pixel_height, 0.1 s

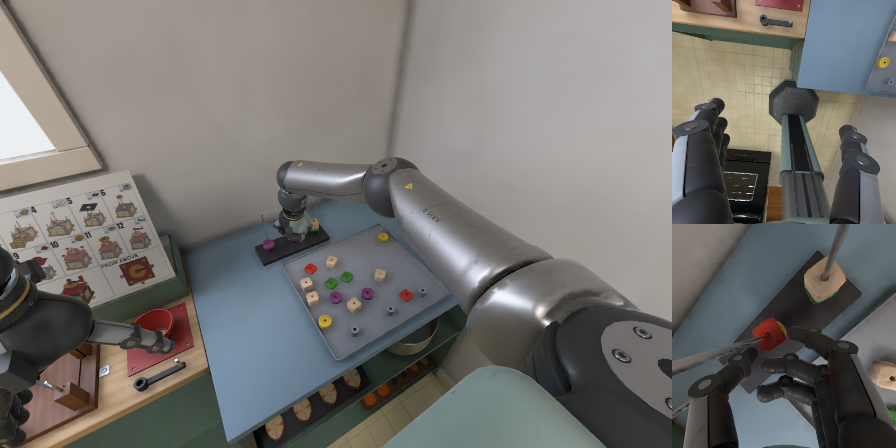R -135 653 675, -10 93 35, 97 17 -17, 7, tips 0 -40 146, 23 13 147, 0 -15 123, -23 -20 110. L -288 364 129, 0 100 0, 85 0 53, 126, tips 0 76 145, 23 -74 147, 0 -74 147, -23 -74 147. Base. Head -32 42. Camera 728, 0 67 74, 100 0 0

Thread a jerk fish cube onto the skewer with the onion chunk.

R298238082500500500501t500500500i500499500m500500500r500500500 L094377365500500500500 B500500500
